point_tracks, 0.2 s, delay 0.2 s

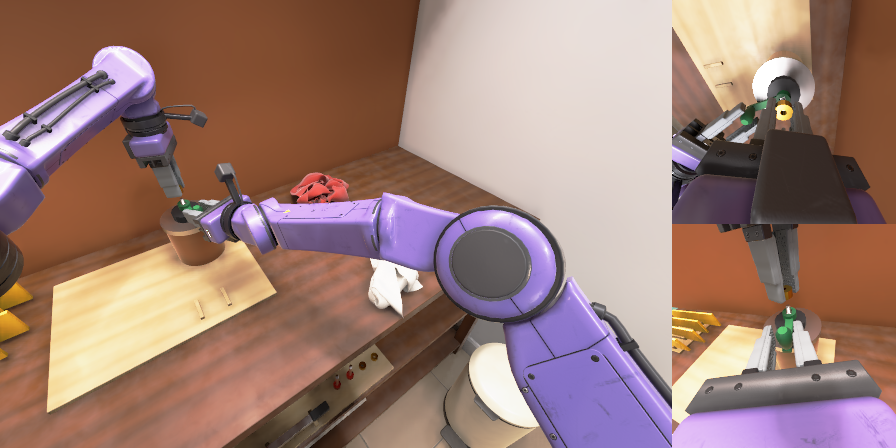R -281 -25 589, -81 -14 56, 53 -55 64, 27. L -339 -77 604, 0 76 65, -24 -63 74, 23. Base. Camera 531, 0 -76 -65
0: (233.6, 218.1, 0.521)
1: (187.5, 216.8, 0.574)
2: (206.8, 204.7, 0.604)
10: (149.0, 130.8, 0.526)
11: (175.0, 180.8, 0.620)
12: (171.5, 191.9, 0.588)
base: (0.000, 0.000, 0.000)

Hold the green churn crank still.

0: (233.6, 218.1, 0.521)
1: (187.5, 216.8, 0.573)
2: (206.8, 204.7, 0.603)
10: (155.7, 143.0, 0.541)
11: (179.3, 193.0, 0.626)
12: (177.8, 198.2, 0.611)
